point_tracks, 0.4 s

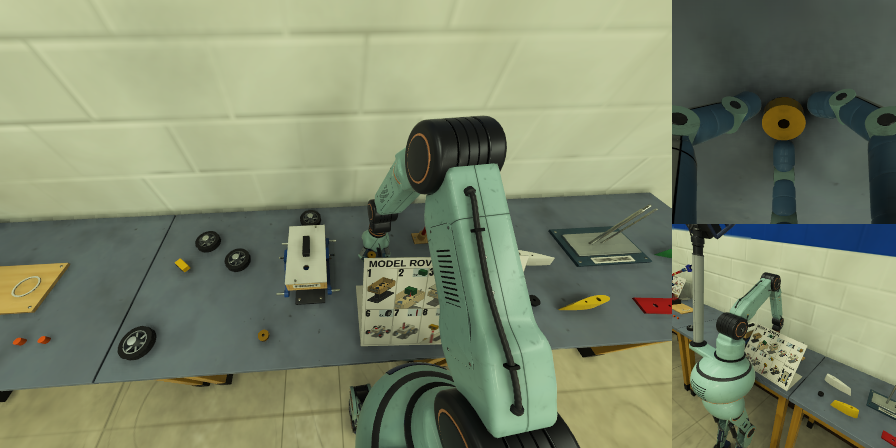R 136 116 864, 0 62 78, -90 -34 27, 41, tips 0 -28 147, 24 14 147, -25 15 147. Base. Camera 767, 0 -62 -78
0: (375.1, 235.3, 0.770)
1: (378.3, 256.6, 0.856)
2: (363.3, 250.6, 0.873)
3: (0.000, -0.028, 0.147)
4: (0.024, 0.014, 0.147)
5: (-0.025, 0.015, 0.147)
base: (0.000, 0.000, 0.000)

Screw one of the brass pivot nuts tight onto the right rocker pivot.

0: (375.1, 235.3, 0.770)
1: (376.5, 255.9, 0.858)
2: (365.0, 251.3, 0.871)
3: (0.000, -0.020, 0.147)
4: (0.019, 0.011, 0.147)
5: (-0.018, 0.011, 0.147)
